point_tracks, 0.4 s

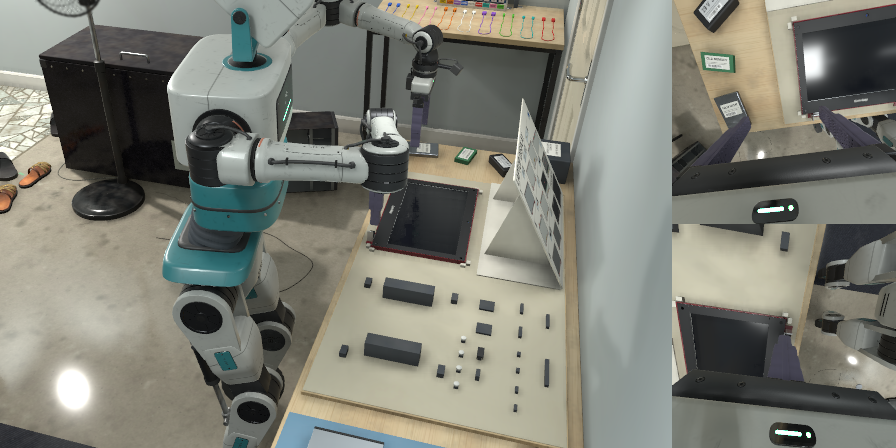R 95 -13 1622, -1 82 58, -97 -16 21, 0. L 229 -256 1845, -1 82 58, -26 56 -79, 128. Base. Camera 1003, 1 -82 -58
0: (376.7, 175.2, 1.553)
1: (378.4, 218.5, 1.620)
2: (370.3, 217.2, 1.625)
10: (422.1, 89.2, 1.776)
11: (413.8, 142.3, 1.787)
12: (422.6, 118.3, 1.903)
base: (0.000, 0.000, 0.000)

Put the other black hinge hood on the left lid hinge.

0: (399.5, 194.3, 1.480)
1: (405.9, 239.9, 1.544)
2: (385.9, 236.5, 1.553)
10: (422.2, 89.5, 1.776)
11: (413.9, 142.6, 1.787)
12: (422.7, 118.5, 1.904)
